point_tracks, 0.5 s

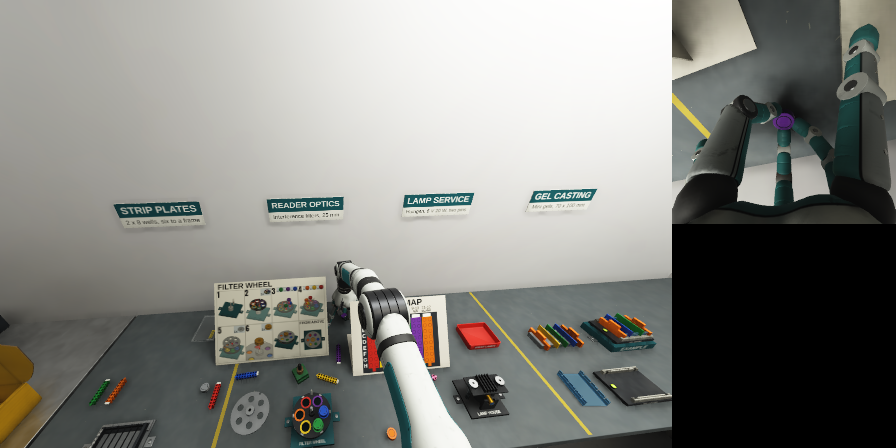R 35 407 1045, 0 89 46, -40 -42 81, 21, tips 0 -18 146, 99 -32 141, 11 15 146, -11 16 146, -103 -34 137. Base. Head -6 27. Camera 1714, 0 -89 -45
0: (343.3, 293.6, 0.990)
1: (344.9, 317.2, 1.028)
2: (340.9, 310.5, 1.062)
3: (0.000, -0.018, 0.146)
4: (0.099, -0.032, 0.141)
5: (0.011, 0.015, 0.146)
6: (-0.011, 0.016, 0.146)
7: (-0.103, -0.034, 0.137)
base: (0.000, 0.000, 0.000)
head: (-0.097, 0.469)

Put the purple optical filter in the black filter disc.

0: (343.4, 289.8, 0.981)
1: (344.3, 312.6, 1.025)
2: (341.7, 308.2, 1.047)
3: (0.000, -0.004, 0.138)
4: (0.096, -0.031, 0.142)
5: (0.003, 0.004, 0.139)
6: (-0.003, 0.004, 0.139)
7: (-0.093, -0.030, 0.143)
